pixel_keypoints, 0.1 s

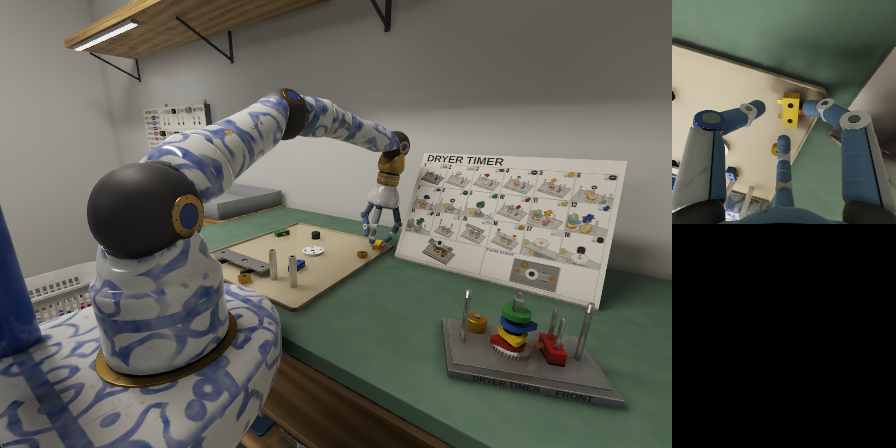R 113 34 869, -17 94 28, 61 32 -72, 50, tips 0 -33 147, 29 16 147, -29 16 147. Base. Camera 320, 0 -96 -29

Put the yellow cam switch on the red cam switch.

R547461504529514507548529500i501501500m500500500 B500500500
